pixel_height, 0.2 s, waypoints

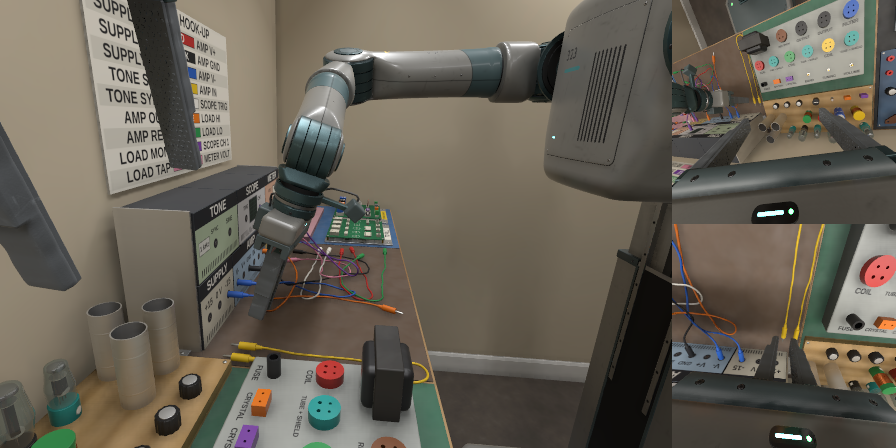R -108 284 509, -31 95 5, -14 0 -99, 21. L -135 54 236, 0 94 33, -16 33 -93, 128. Base. Camera 367, 1 28 96, 100 -3 0

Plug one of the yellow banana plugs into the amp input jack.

R257315063 L130195314 B500500500
